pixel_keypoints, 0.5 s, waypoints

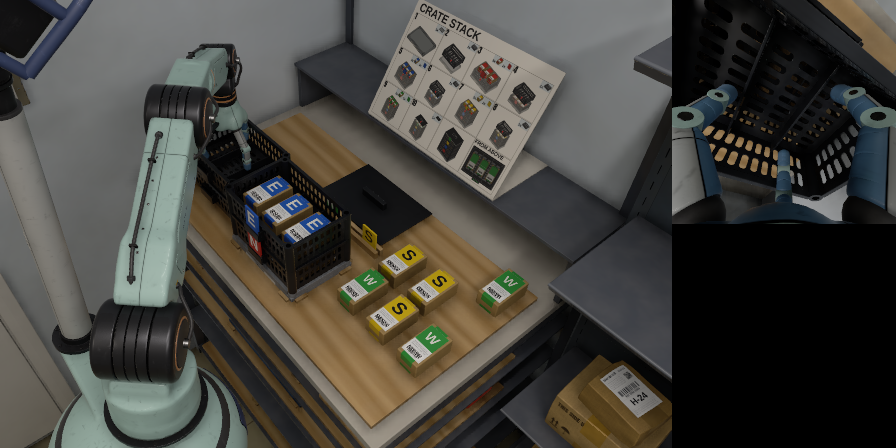R -255 -179 1523, 1 70 72, -63 -55 55, 115, tips 0 -65 147, 56 33 147, -57 33 147. Base. Camera 1091, 0 -70 -71

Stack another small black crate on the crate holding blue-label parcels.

R391340509413421508382379510t500500500i500500500m500501500 B500500500
